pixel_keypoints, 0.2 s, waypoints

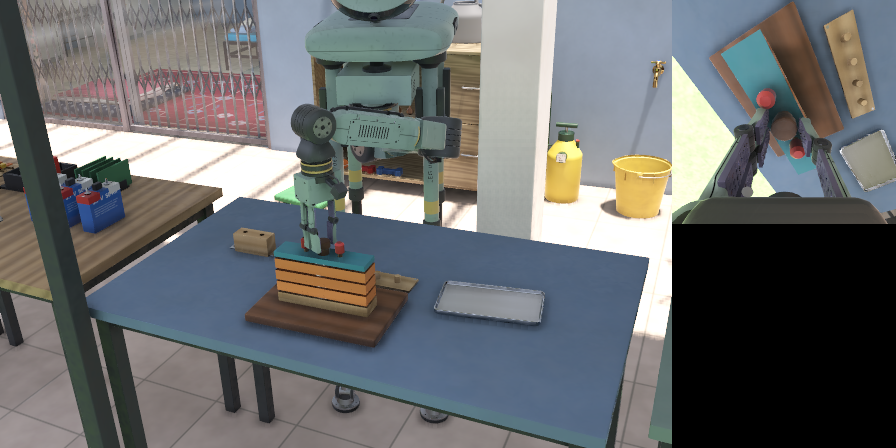R -29 30 1505, 6 91 41, 80 -29 53, 37. Base. Camera 826, -6 -91 -42

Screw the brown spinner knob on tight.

R481439500475526499495513501 B500500500
